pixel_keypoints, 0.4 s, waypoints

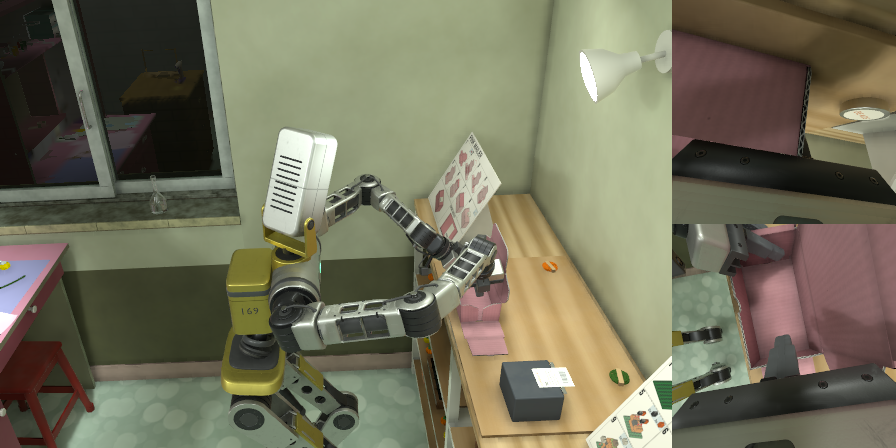R 391 184 1697, 16 56 81, 98 -17 -8, 0. L 412 148 1867, 77 55 33, -1 -50 87, 9. Base. Camera 1121, -4 -86 -50

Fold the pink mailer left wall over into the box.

R642572475643614469650609471 L607541500634570498636575502 B500500500
